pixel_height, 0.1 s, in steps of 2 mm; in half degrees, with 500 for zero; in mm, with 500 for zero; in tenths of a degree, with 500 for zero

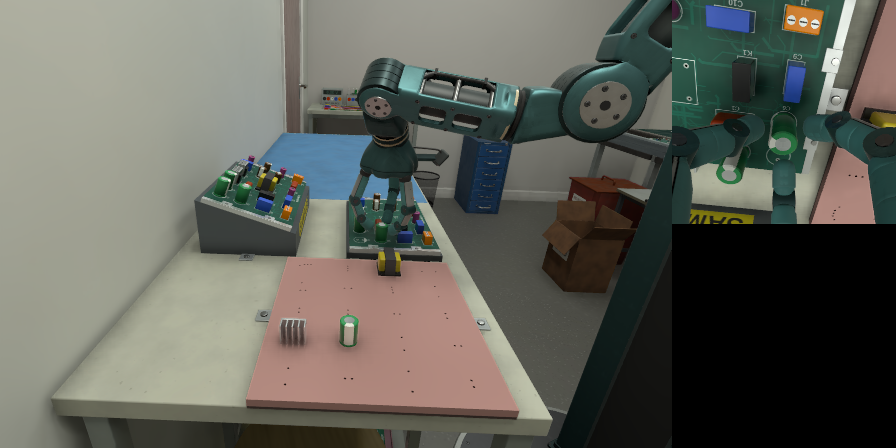R 94 268 632, -1 100 0, -39 0 -92, 34, tips 0 -26 152, 22 13 152, -22 13 152. Base. Camera 1100, 1 40 92, 100 -3 0

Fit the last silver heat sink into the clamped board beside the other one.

R381211428500493500501t500499501i500500500m500500501 B500500500
